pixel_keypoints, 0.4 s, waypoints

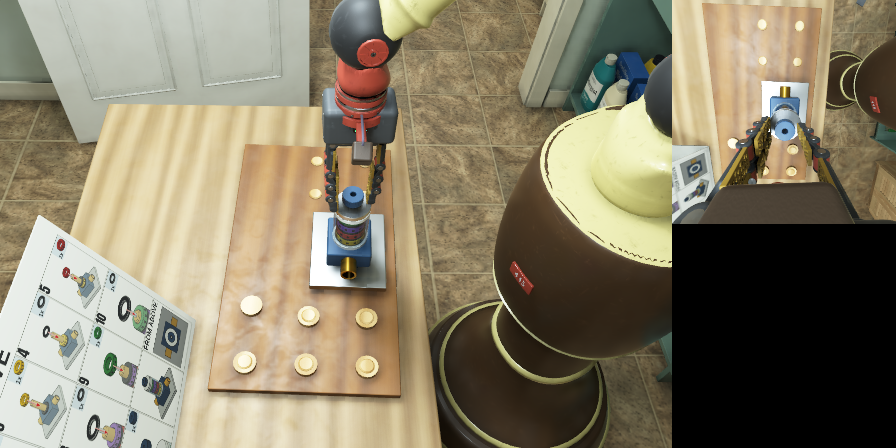R 24 -48 899, -3 60 80, 100 -2 6, 42. Camera 864, 4 -60 -80

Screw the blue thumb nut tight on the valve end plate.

R520362500504470485527430515
